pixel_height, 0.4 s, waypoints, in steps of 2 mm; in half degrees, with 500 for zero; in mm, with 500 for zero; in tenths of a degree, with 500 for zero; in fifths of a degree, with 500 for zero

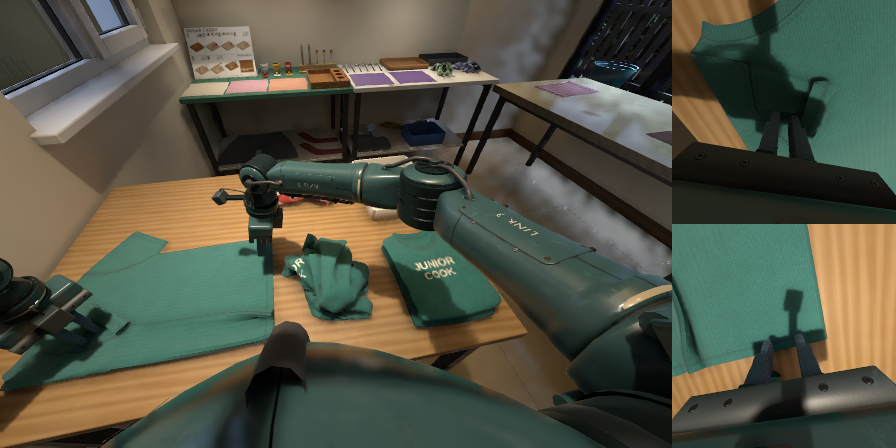R -183 466 375, -20 98 -4, -17 0 99, 31. L -490 485 173, 0 100 0, 37 0 93, 14. Base. Head -10 46. Camera 1314, 0 72 69, 100 0 0

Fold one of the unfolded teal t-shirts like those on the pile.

R261245424 L084332414500500500496 B500500500
